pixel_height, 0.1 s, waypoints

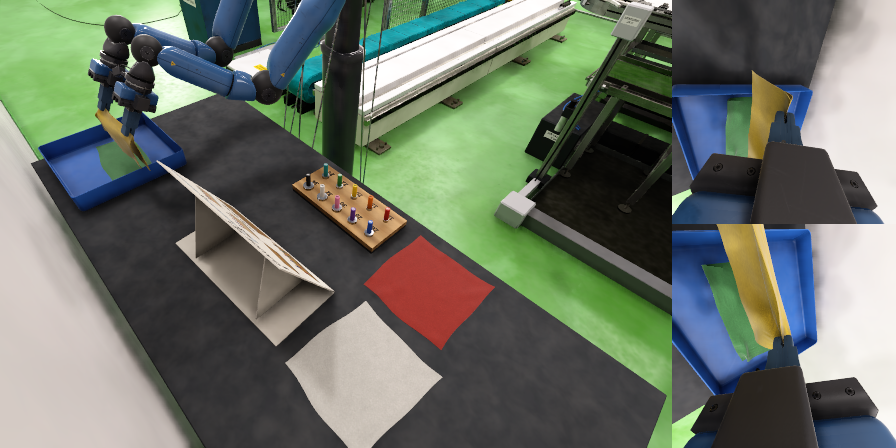R -680 592 977, -40 83 -39, -60 -56 -57, 2. L -561 592 853, -40 83 -39, -60 -56 -57, 2. Base. Camera 786, 2 75 66, 100 -3 0

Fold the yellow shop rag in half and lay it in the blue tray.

R092105191501500500498 L115130191502500499498 B499500500
